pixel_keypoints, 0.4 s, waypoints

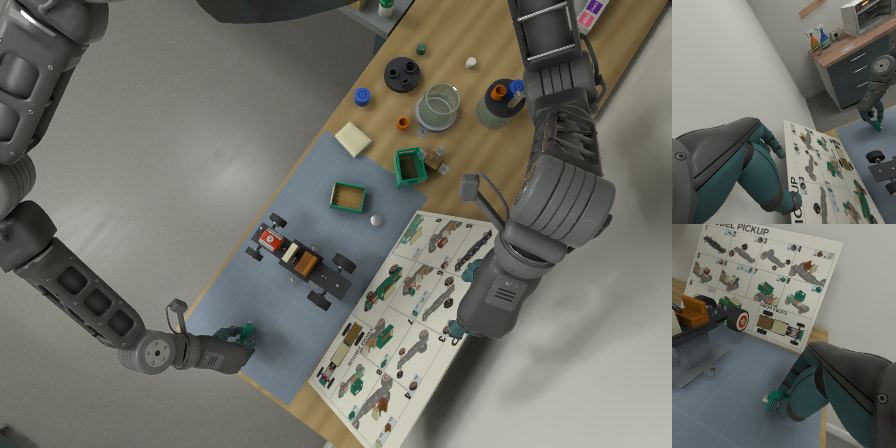R -189 228 960, 17 -13 98, 86 51 -8, 0, tips 15 35 124, 16 57 125, 6 44 71, -10 40 63. L 170 104 626, 0 17 99, 32 -93 16, 35, tips 15 -12 124, 15 -81 125, 7 -44 74, -10 -40 66. Base. Camera 1040, 1 -17 -99

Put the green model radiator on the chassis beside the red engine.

R377688420400648430406653430t501512496i502489496m500500496r500500495 L653612499629582500618645499t500500500i499500500m500500499r500500499 B500500500
